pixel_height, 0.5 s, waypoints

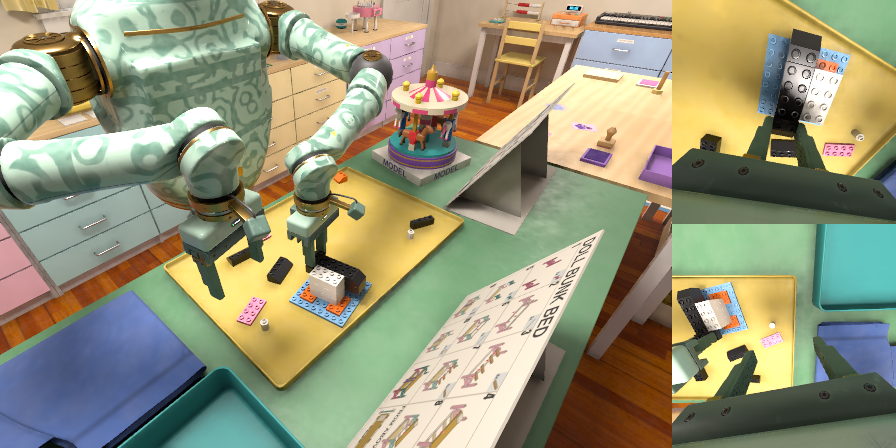R -157 401 392, 0 100 1, -51 1 -86, 79. L -49 515 550, -1 100 0, -52 0 -86, 31. Base. Camera 598, -1 62 78, 100 1 0

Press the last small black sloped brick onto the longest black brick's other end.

R237270197 L314258073500500500469 B500500500
